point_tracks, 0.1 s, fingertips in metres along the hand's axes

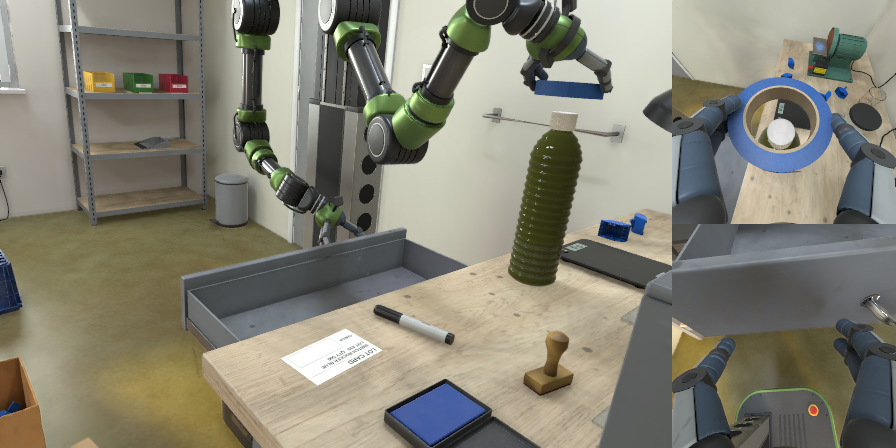R 37 68 1350, 47 78 -41, -78 15 -60, 111, tips 0 -65 146, 12 64 146, -12 64 146. L 410 -248 867, 56 36 74, 70 27 -66, 99, tips 0 58 146, 12 -55 147, -12 -62 147. Camera 550, 6 -94 -32
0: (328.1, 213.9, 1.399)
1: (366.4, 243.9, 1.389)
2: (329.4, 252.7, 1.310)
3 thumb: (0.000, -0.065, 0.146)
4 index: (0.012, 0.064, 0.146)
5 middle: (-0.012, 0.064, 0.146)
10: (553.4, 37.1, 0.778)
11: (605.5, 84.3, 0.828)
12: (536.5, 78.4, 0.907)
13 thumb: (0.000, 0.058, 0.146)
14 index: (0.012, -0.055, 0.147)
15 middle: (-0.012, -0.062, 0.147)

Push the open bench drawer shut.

0: (328.3, 213.6, 1.399)
1: (366.6, 243.6, 1.389)
2: (329.6, 252.3, 1.310)
10: (553.5, 36.6, 0.778)
11: (600.9, 83.4, 0.832)
12: (540.6, 78.4, 0.901)
13 thumb: (0.000, 0.047, 0.147)
14 index: (0.012, -0.050, 0.148)
15 middle: (-0.012, -0.044, 0.148)
